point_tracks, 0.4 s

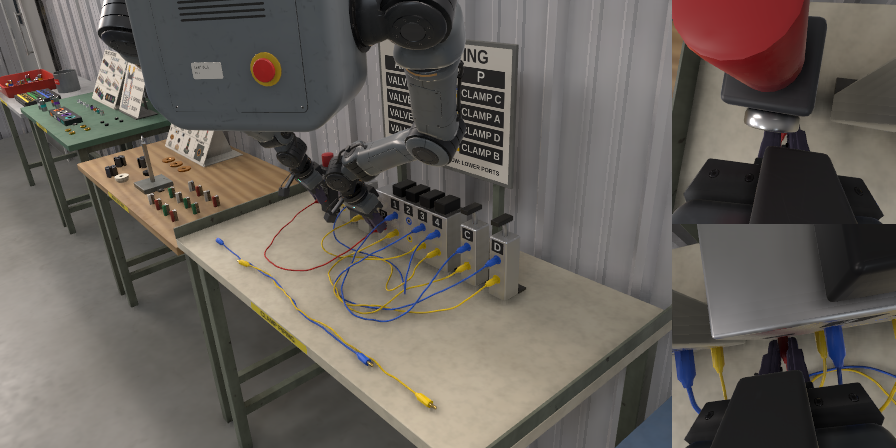R 112 4 1592, 48 61 63, 60 30 -74, 13. L -48 -81 1795, 35 56 75, 60 49 -64, 13. Base. Camera 774, -9 -89 -44
0: (356.5, 195.5, 1.516)
1: (373.1, 222.6, 1.604)
2: (381.2, 226.3, 1.580)
10: (303.3, 171.0, 1.704)
11: (322.1, 198.5, 1.784)
12: (315.7, 193.5, 1.805)
base: (0.000, 0.000, 0.000)

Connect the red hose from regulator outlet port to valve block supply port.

0: (357.4, 195.2, 1.516)
1: (373.0, 221.4, 1.609)
2: (384.0, 226.3, 1.575)
10: (303.9, 170.7, 1.704)
11: (324.0, 199.0, 1.780)
12: (315.3, 192.2, 1.809)
